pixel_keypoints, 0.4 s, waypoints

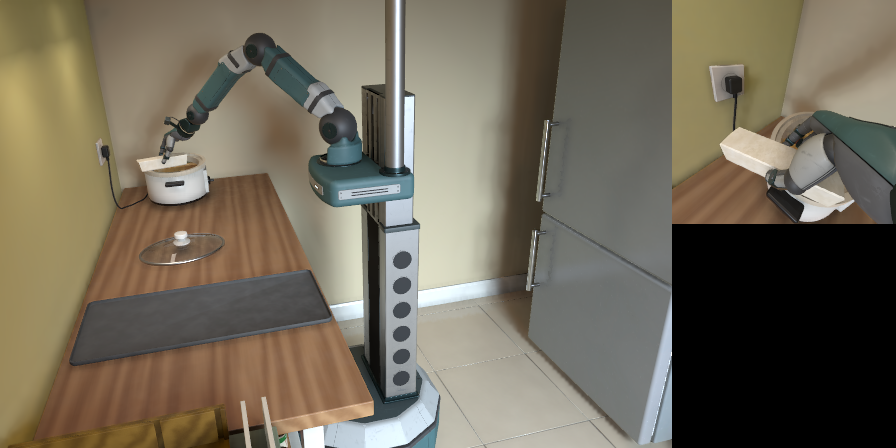R -632 -238 1982, -42 90 13, -49 -34 80, 20, tips 16 25 124, 15 77 125, 6 45 63. Base. Camera 711, -4 -92 -38

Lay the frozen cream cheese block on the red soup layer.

R349343569337387576337383569t502524493i503476495m500500500
